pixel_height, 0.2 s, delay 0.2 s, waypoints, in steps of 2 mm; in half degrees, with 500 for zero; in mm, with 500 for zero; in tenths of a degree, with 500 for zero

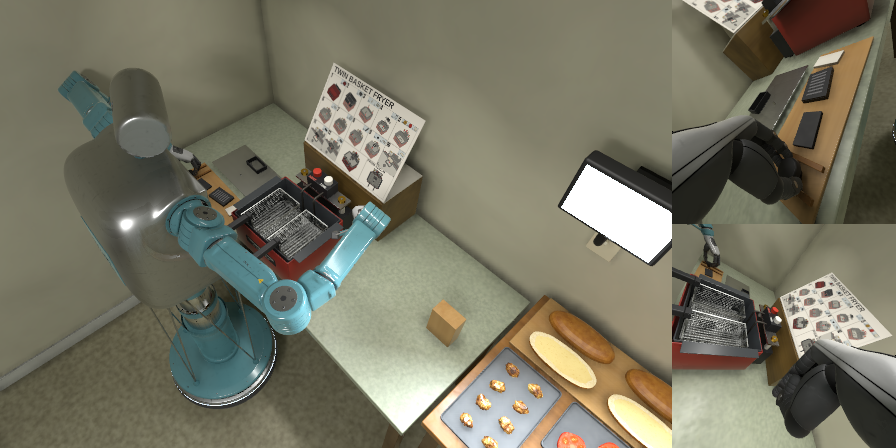R 59 1007 756, 0 100 0, -3 0 100, 0, tips 21 44 81, 17 48 124, 6 44 75. L -610 1303 1303, 0 100 0, -98 0 -18, 26, tips 15 -27 124, 21 -67 125, 4 -67 125. Base. Camera 2139, -1 78 62, 100 1 0

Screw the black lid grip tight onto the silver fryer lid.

R359235566501499500500t500500500i500501500m500500500 L186166436500500500485t501485496i499511497m500506498 B500500500
